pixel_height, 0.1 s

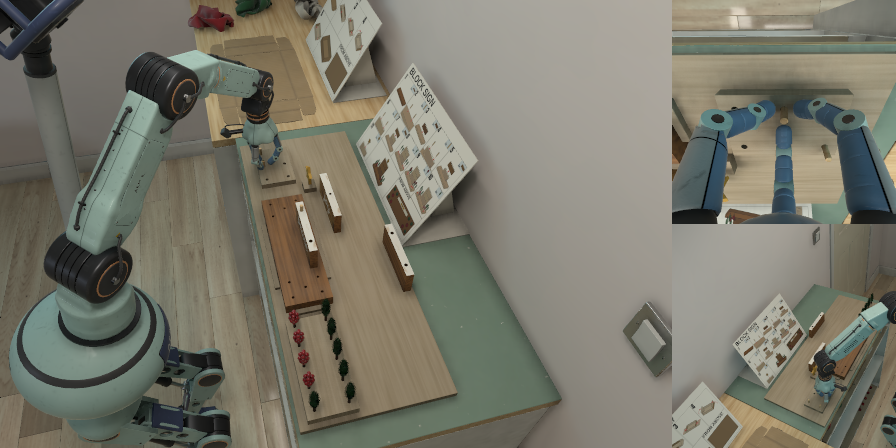R -185 981 1115, 0 100 0, 27 0 96, 22, tips 0 -19 147, 17 10 147, -17 9 147. Base. Camera 1033, 2 74 67, 100 -2 0

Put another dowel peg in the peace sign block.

R262160053500500500493t500506500i495497500m505497500
